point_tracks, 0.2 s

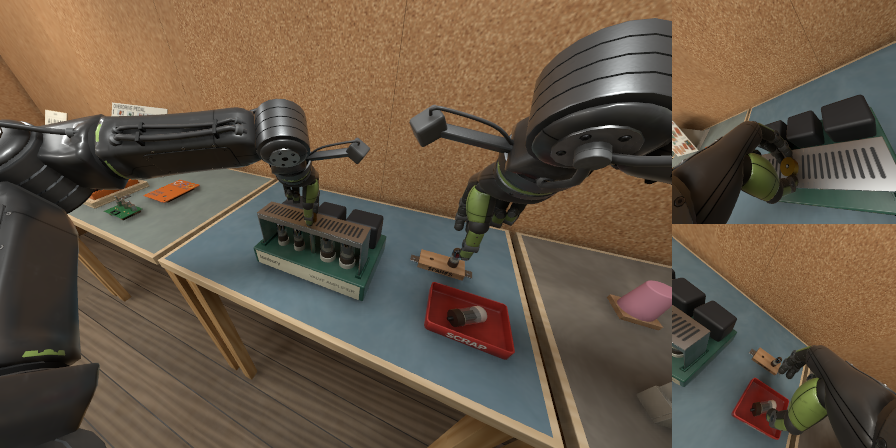R 199 20 342, 0 81 59, 41 -54 73, 53, tips 15 13 124, 24 80 125, 7 81 125, -10 41 66, -21 39 59. L -56 -22 489, -1 80 60, 1 60 -80, 24, tips 15 -26 124, 24 -66 125, 7 -64 126, -10 -40 66, -22 -39 60. Camera 449, 0 -80 -60
0: (499.0, 159.3, 0.271)
1: (465.5, 250.9, 0.315)
2: (464.8, 223.1, 0.369)
3: (0.015, 0.013, 0.124)
4: (0.024, 0.080, 0.125)
5: (0.007, 0.081, 0.125)
6: (-0.010, 0.041, 0.066)
7: (-0.021, 0.039, 0.059)
10: (305.3, 159.9, 0.417)
11: (308.3, 219.0, 0.472)
12: (310.0, 207.6, 0.507)
13: (0.015, -0.026, 0.124)
14: (0.024, -0.066, 0.125)
15: (0.007, -0.064, 0.126)
16: (-0.010, -0.040, 0.066)
17: (-0.022, -0.039, 0.060)

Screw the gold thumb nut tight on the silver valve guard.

0: (499.2, 159.3, 0.271)
1: (465.7, 251.1, 0.315)
2: (464.9, 223.2, 0.368)
5: (0.007, 0.082, 0.125)
10: (305.3, 160.0, 0.417)
11: (308.6, 217.0, 0.478)
12: (309.7, 209.7, 0.500)
13: (0.015, -0.033, 0.123)
14: (0.024, -0.060, 0.125)
15: (0.006, -0.060, 0.124)
17: (-0.021, -0.039, 0.060)
